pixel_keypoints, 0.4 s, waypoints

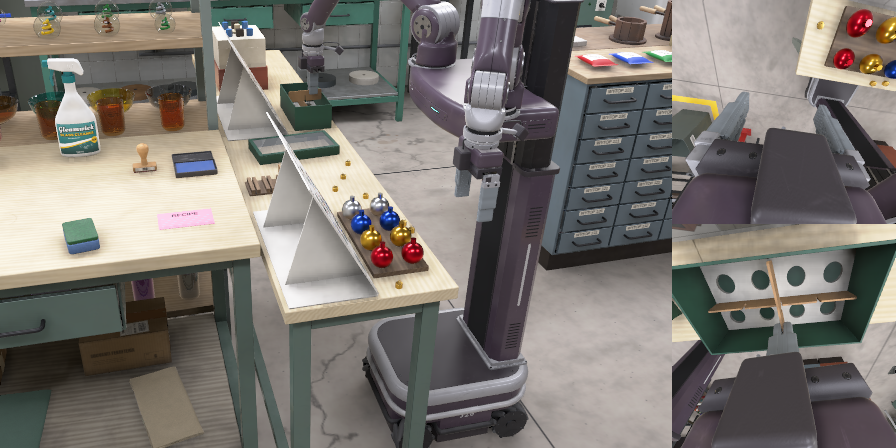R -77 -446 2315, -2 87 49, -35 -47 81, 1. L 264 -42 1339, -2 87 49, -25 -48 84, 94. Base. Camera 841, 2 -87 -49

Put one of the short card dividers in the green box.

R476261506477315508476313505 L643381500 B500500500
